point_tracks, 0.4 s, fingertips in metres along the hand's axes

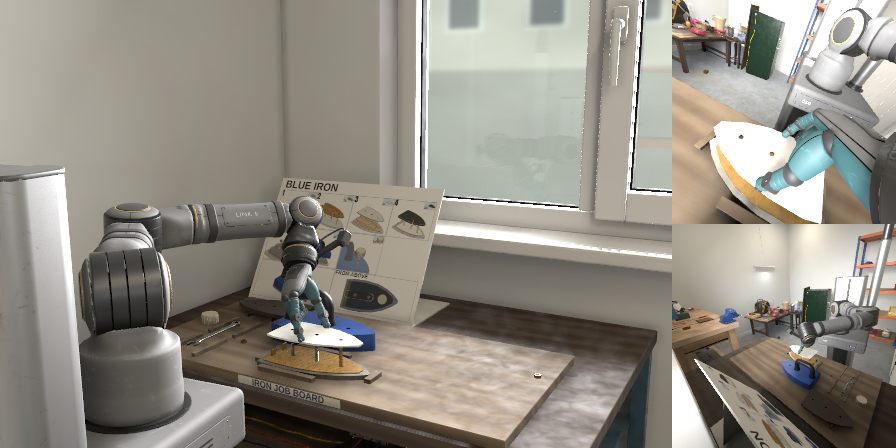R -40 177 1240, 37 93 -5, -54 17 -83, 44, tips 13 0 105, 14 77 106, 5 37 54. Base. Camera 498, -1 -98 -19
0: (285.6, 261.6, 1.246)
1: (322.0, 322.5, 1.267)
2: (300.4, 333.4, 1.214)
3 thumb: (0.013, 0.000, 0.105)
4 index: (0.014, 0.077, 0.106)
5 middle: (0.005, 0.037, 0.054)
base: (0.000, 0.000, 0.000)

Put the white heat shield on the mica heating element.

0: (285.5, 264.5, 1.247)
1: (319.5, 326.6, 1.261)
2: (303.0, 335.0, 1.221)
3 thumb: (0.014, 0.034, 0.102)
4 index: (0.015, 0.045, 0.102)
